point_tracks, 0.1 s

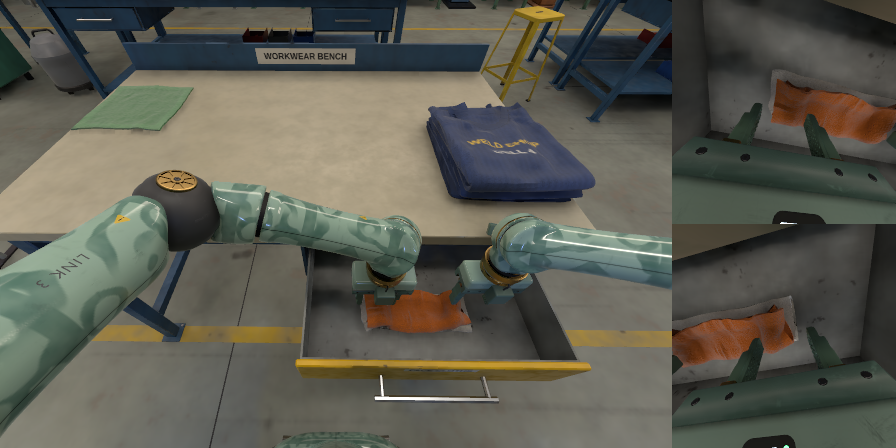R 287 157 573, -1 62 78, 100 0 1, 61. L 85 158 572, -1 61 79, 100 1 0, 60. Base. Head 0 52. Camera 1265, 0 -62 -78
0: (497.1, 269.5, 0.479)
1: (451.0, 297.0, 0.573)
2: (489.2, 296.9, 0.573)
10: (383.5, 270.8, 0.477)
11: (393.7, 297.5, 0.572)
12: (356.2, 297.1, 0.572)
base: (0.000, 0.000, 0.000)
head: (-0.001, 0.899)

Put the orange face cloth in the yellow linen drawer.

0: (507.4, 263.5, 0.463)
1: (458.4, 292.9, 0.556)
2: (497.6, 292.7, 0.557)
10: (380.7, 264.8, 0.461)
11: (391.5, 293.5, 0.556)
12: (352.9, 293.0, 0.555)
